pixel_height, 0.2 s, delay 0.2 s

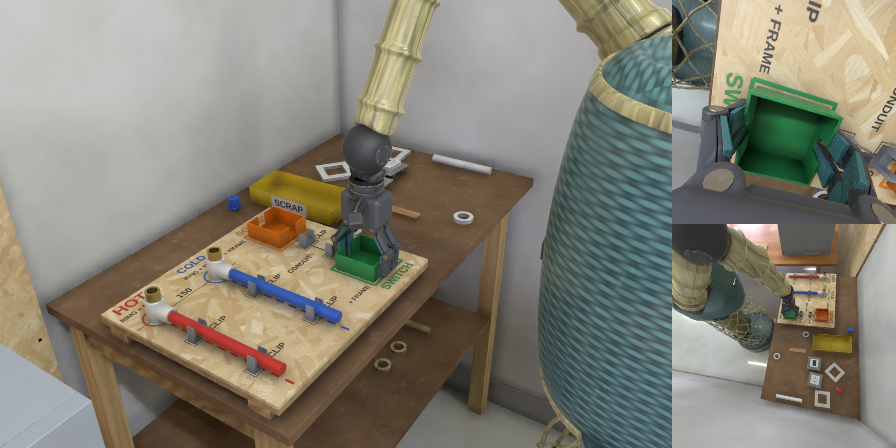R 37 687 1050, -1 100 1, -83 -2 56, 86. Base. Camera 739, -2 50 87, 100 3 0

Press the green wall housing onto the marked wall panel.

R365260047500500500489
